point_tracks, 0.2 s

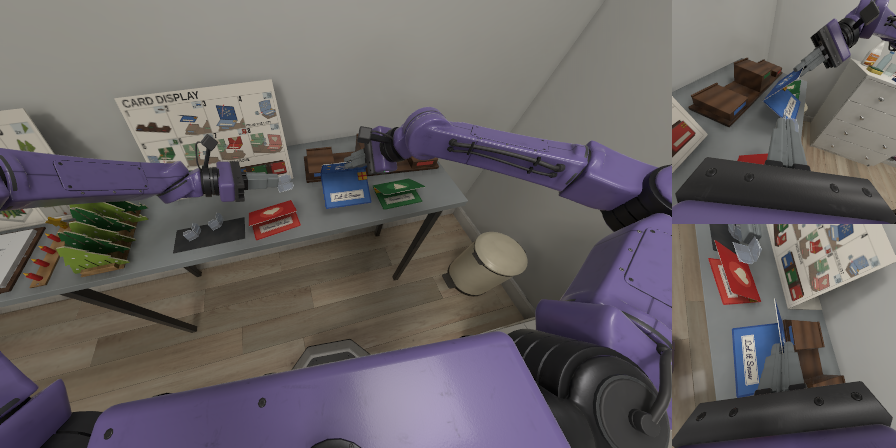R 40 -161 585, -63 4 78, -13 -99 -5, 4. L -159 -109 565, 88 -10 46, 39 71 -59, 0. Base. Camera 576, 0 -56 -83
0: (387.4, 147.3, 0.491)
1: (350.9, 166.2, 0.585)
2: (349.7, 156.8, 0.584)
10: (218.7, 180.3, 0.510)
11: (272.9, 182.0, 0.559)
12: (271.1, 177.2, 0.571)
base: (0.000, 0.000, 0.000)

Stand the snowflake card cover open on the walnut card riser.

0: (387.4, 147.4, 0.491)
1: (350.7, 165.3, 0.585)
2: (349.7, 157.6, 0.584)
10: (218.6, 180.3, 0.510)
11: (272.9, 181.9, 0.559)
12: (271.1, 177.2, 0.571)
base: (0.017, 0.000, 0.030)
